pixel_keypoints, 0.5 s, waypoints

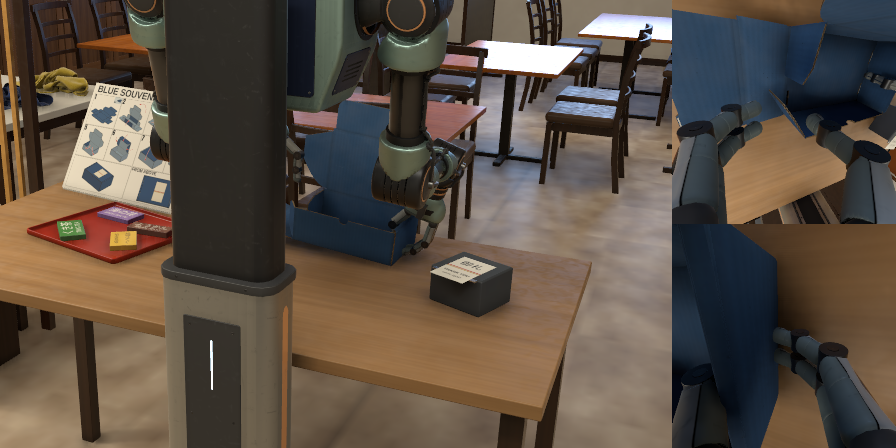R 163 56 1961, -28 83 49, 89 42 -20, 3, tips 0 -25 143, 12 -4 144, -12 -5 143. L -118 -103 2016, 30 95 13, 87 -21 -45, 45, tips 0 32 145, 12 -30 146, -12 -30 146. Base. Camera 715, 3 -94 -33

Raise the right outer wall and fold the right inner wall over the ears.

R586471502568538500574542501t500524490i500483490m500486492 L435370502461441504439448502t500500500i500499500m500500500 B500500500
